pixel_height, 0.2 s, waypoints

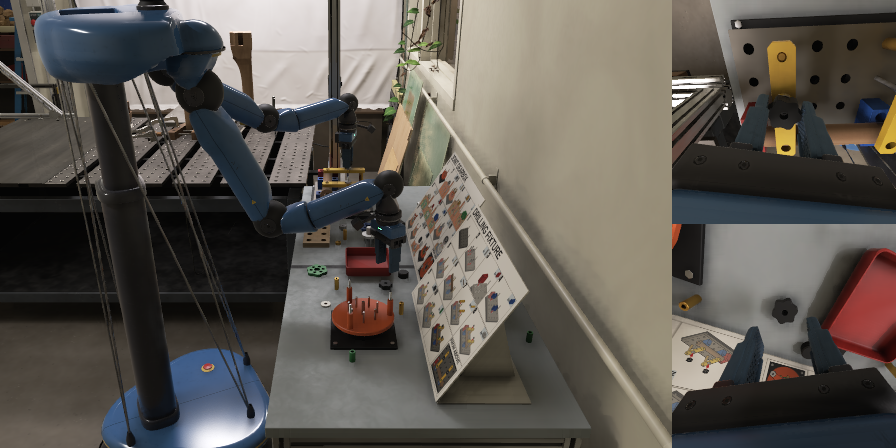R 136 718 1332, 2 100 0, -51 1 86, 51. L 42 665 2033, 0 100 0, -23 0 -97, 35. Base. Camera 798, 0 41 91, 100 0 0

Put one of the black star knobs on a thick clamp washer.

R387262080 L347162131500555500490 B500500500
